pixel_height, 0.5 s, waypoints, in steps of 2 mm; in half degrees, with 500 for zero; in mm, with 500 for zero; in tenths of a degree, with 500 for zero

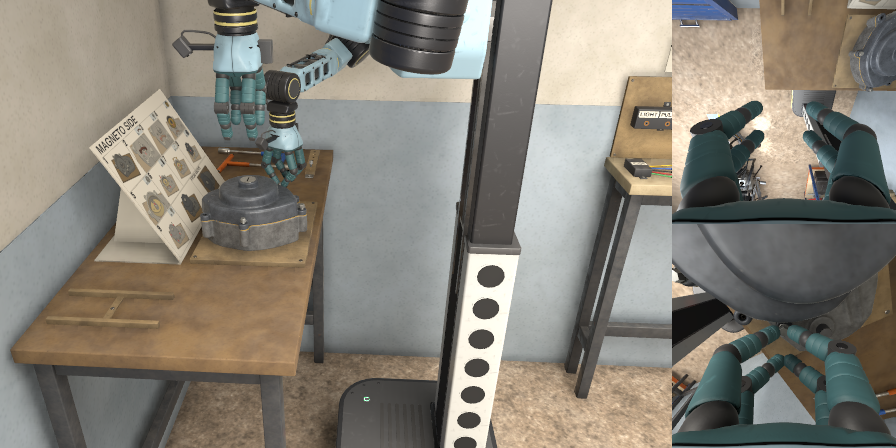R -119 568 1283, 0 100 0, -86 0 52, 6, tips 18 -11 131, 19 11 131, -19 6 130, -19 -6 130. L -138 287 852, 0 100 1, 6 -1 100, 44, tips 19 31 131, 19 -30 131, -19 -31 131, -19 30 131. Base. Camera 1520, 0 47 88, 100 0 0

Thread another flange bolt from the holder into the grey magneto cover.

R284181471500500499494t500505499i500493497m500494497r500506497 L243122617500500500501t500500500i500500500m500499500r500500500 B501500500
